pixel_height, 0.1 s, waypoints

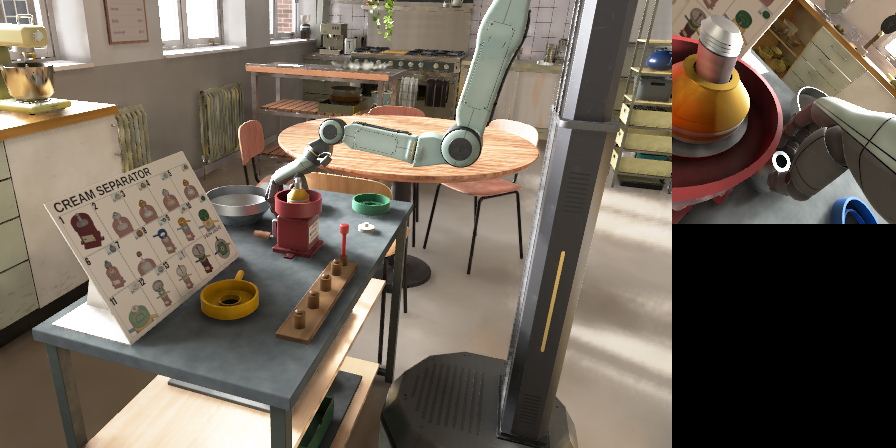R -122 533 1391, 0 100 0, -100 0 7, 38, tips 20 28 148, 31 85 150, 8 85 150, -14 48 79. Base. Camera 599, 1 38 93, 100 -3 0

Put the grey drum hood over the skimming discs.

R287211064500501500488t500506500i500493500m500493500r500500500 B500500500
